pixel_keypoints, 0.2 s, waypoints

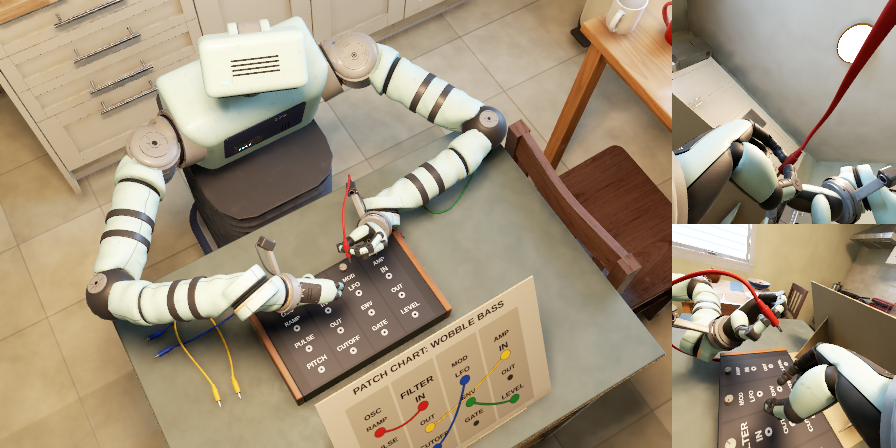R -18 106 1336, 13 -5 99, 98 19 -11, 12, tips 12 22 105, 13 57 105, 5 36 62. L 17 52 1282, -72 42 -55, -64 -11 76, 1, tips 16 -28 90, 16 -45 91, 5 -38 52. Base. Camera 1414, -2 -45 -89

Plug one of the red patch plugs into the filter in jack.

R479600500480584501500589500t500500500i500500500m500500500 L552511521503556523509560527t501494498i501506497m500500500 B500500500
